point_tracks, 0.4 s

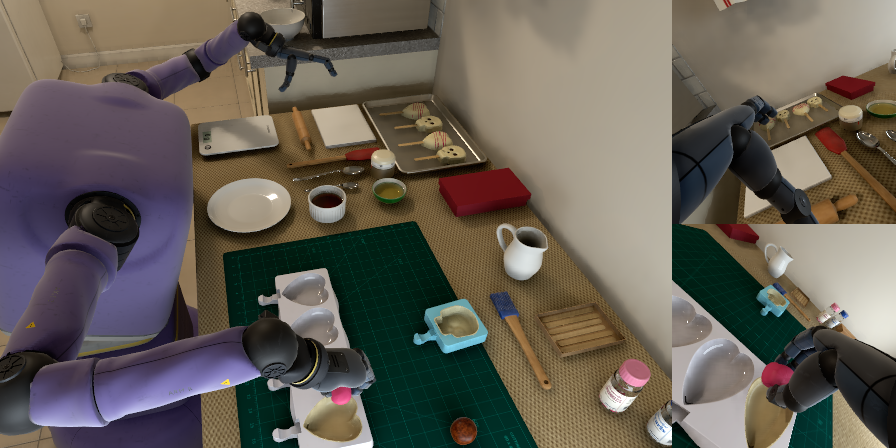R 9 251 747, 1 73 68, 96 -19 19, 24, tips 17 20 106, 26 59 106, 7 59 106. L -73 -372 1288, 27 88 38, -94 32 -8, 83, tips 17 31 91, 26 -113 92, 7 -113 92. Camera 768, 0 -74 -68
0: (340.6, 341.6, 0.665)
1: (327.1, 388.9, 0.742)
2: (354.2, 381.7, 0.751)
3: (0.017, 0.020, 0.106)
4: (0.026, 0.059, 0.106)
5: (0.007, 0.059, 0.106)
10: (294.1, 37.3, 1.242)
11: (289.3, 89.4, 1.284)
12: (325.8, 77.9, 1.292)
13: (0.017, 0.031, 0.091)
14: (0.026, -0.113, 0.092)
15: (0.007, -0.113, 0.092)

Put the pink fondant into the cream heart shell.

0: (329.9, 361.2, 0.644)
1: (317.3, 407.9, 0.722)
2: (343.9, 400.6, 0.730)
3: (0.017, 0.022, 0.105)
10: (294.1, 37.2, 1.242)
11: (289.3, 89.3, 1.284)
12: (325.8, 77.9, 1.292)
13: (0.017, 0.031, 0.090)
15: (0.007, -0.112, 0.093)
